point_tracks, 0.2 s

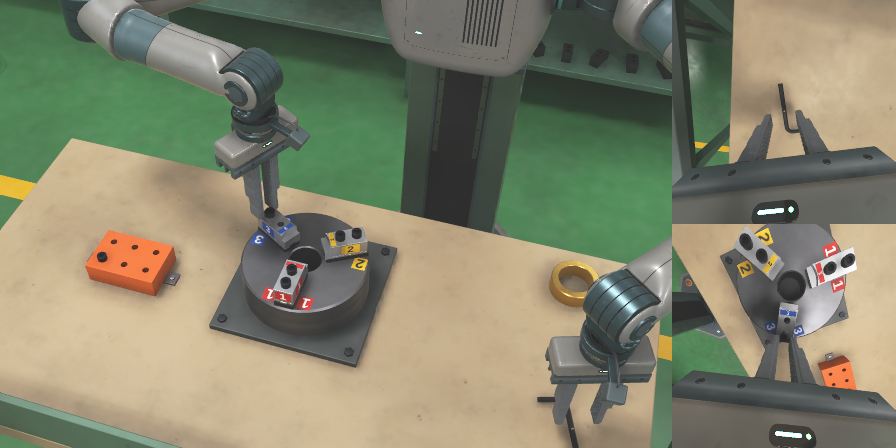R -118 -31 1379, 1 67 74, -74 51 -45, 19. L 349 273 1217, 1 67 74, -100 2 0, 44. Base. Camera 1137, -1 -67 -75
0: (257.8, 150.5, 1.290)
1: (272.2, 198.4, 1.388)
2: (254.0, 210.1, 1.370)
10: (595.2, 367.1, 1.127)
11: (554.9, 412.4, 1.217)
12: (599.0, 411.5, 1.217)
base: (0.000, 0.000, 0.000)

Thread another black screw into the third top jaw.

0: (263.7, 161.3, 1.273)
1: (278.1, 208.7, 1.371)
2: (259.7, 220.7, 1.354)
10: (595.4, 367.4, 1.127)
11: (554.9, 412.5, 1.217)
12: (599.1, 411.6, 1.217)
base: (-0.001, 0.000, 0.000)
